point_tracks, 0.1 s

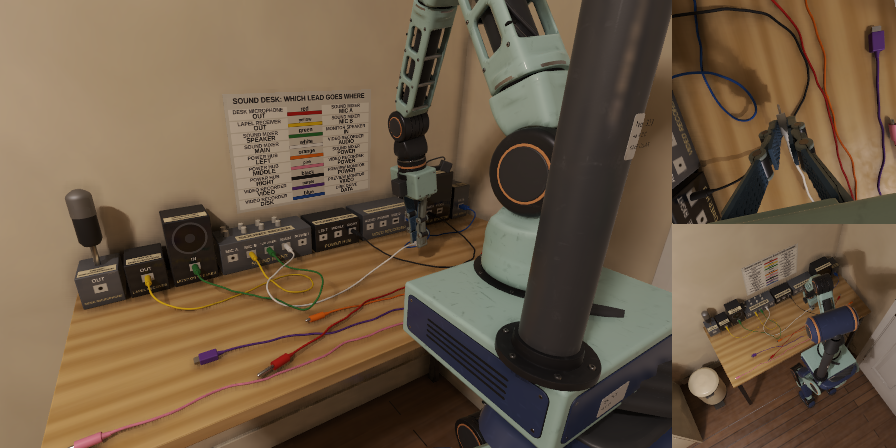R 204 33 903, 17 89 43, 46 31 -83, 12. Base. Camera 437, -2 -93 -36
0: (413.4, 191.6, 0.852)
1: (413.2, 234.3, 0.917)
2: (421.5, 238.7, 0.890)
base: (0.000, 0.000, 0.000)

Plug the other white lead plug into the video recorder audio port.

0: (409.9, 187.1, 0.856)
1: (409.1, 229.9, 0.920)
2: (417.1, 233.1, 0.900)
